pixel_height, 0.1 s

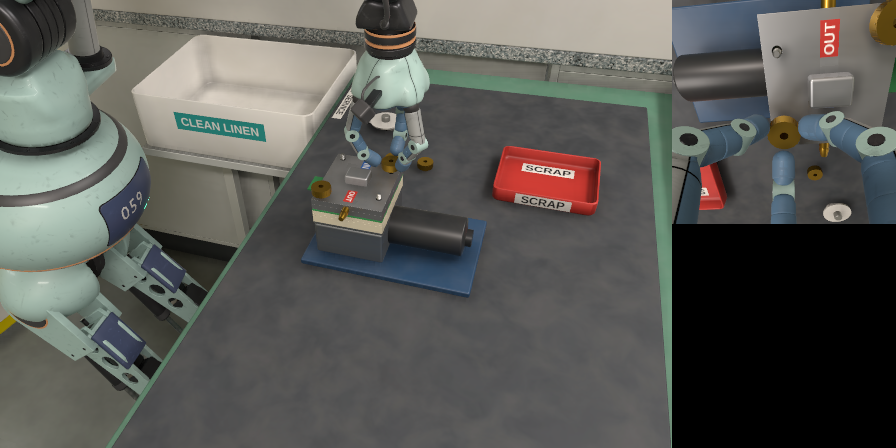R 48 459 664, 1 100 0, -59 1 81, 25, tips 0 -21 146, 18 10 146, -17 10 146. Base. Camera 603, -4 66 75, 100 6 0

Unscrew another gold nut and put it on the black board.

R390154144501555501503t500498500i501501500m499501500 B500500500
